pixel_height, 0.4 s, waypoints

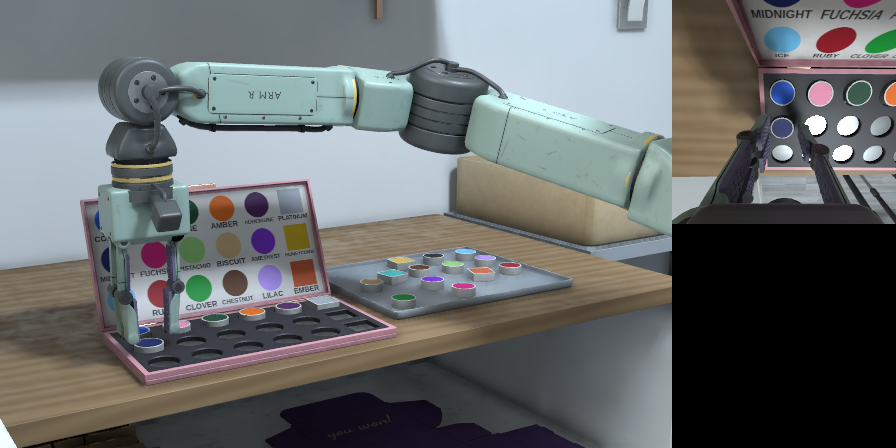R -205 301 963, 0 100 0, 87 0 49, 35. Base. Camera 345, 0 20 98, 100 1 0

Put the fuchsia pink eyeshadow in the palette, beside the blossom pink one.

R270278067500500500504 B500500500
